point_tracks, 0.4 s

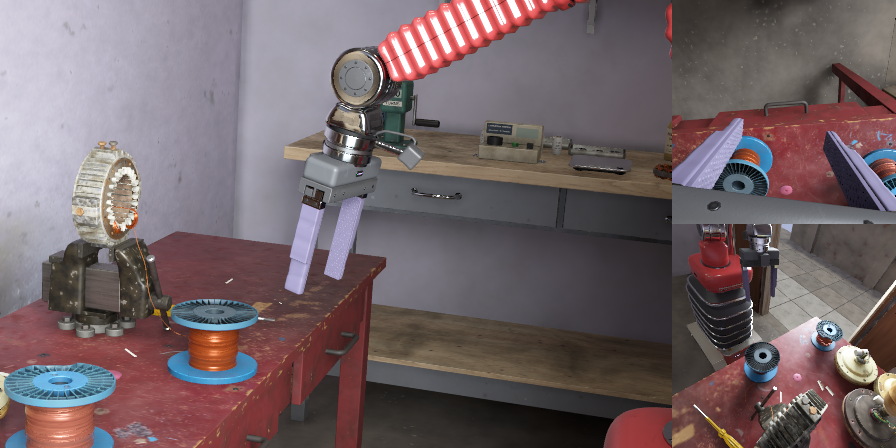R -27 68 1487, -24 93 28, -48 14 -87, 95. Camera 1344, 6 -97 -21
0: (336.6, 189.6, 1.453)
1: (335.4, 266.9, 1.536)
2: (292.8, 282.4, 1.437)

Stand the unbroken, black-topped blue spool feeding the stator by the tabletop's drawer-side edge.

0: (344.2, 206.0, 1.464)
1: (333.2, 280.2, 1.547)
2: (279.4, 283.8, 1.461)
